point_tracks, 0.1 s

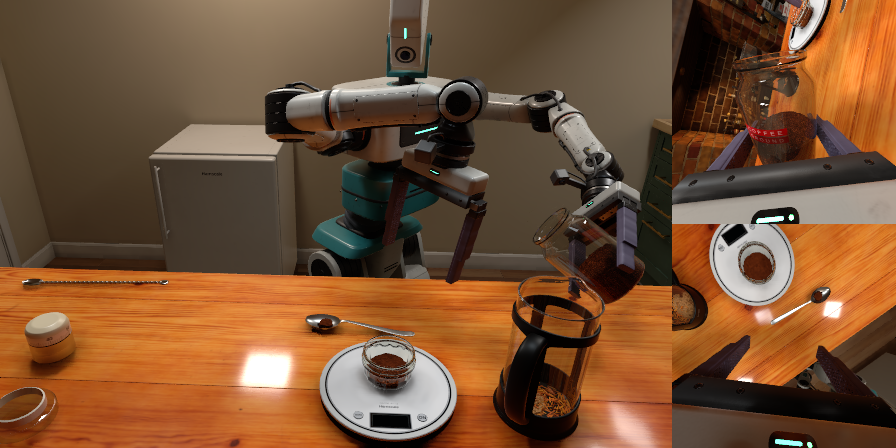R 139 52 810, -16 88 44, -69 -42 59, 123. L 429 87 798, -34 73 -59, -33 50 80, 95. Camera 524, 0 -91 -42
0: (437.5, 187.9, 0.757)
1: (455.1, 275.2, 0.768)
2: (386.6, 235.3, 0.853)
10: (599.7, 222.4, 0.869)
11: (572.9, 290.0, 0.845)
12: (626.8, 261.0, 0.752)

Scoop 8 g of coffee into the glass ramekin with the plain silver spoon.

0: (429.0, 202.9, 0.770)
1: (429.3, 292.3, 0.763)
2: (382.0, 245.2, 0.872)
10: (604.6, 220.9, 0.865)
11: (585.3, 290.1, 0.837)
12: (629.1, 260.5, 0.752)
